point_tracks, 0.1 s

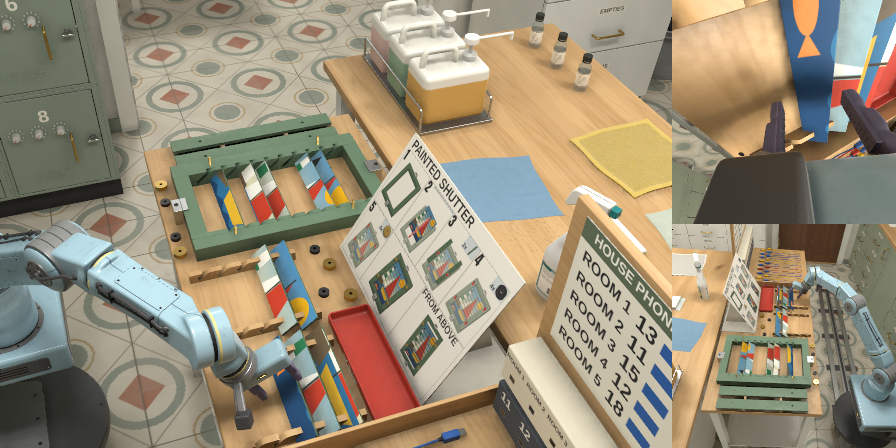R -122 286 1313, 38 58 72, 86 -50 -5, 57. Base. Camera 1968, 2 -74 -67
0: (229.5, 358.7, 1.227)
1: (244.1, 401.9, 1.315)
2: (282.7, 379.7, 1.311)
base: (0.000, 0.000, 0.000)

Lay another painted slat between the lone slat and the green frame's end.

0: (231.0, 359.0, 1.230)
1: (245.5, 402.2, 1.317)
2: (284.0, 380.0, 1.313)
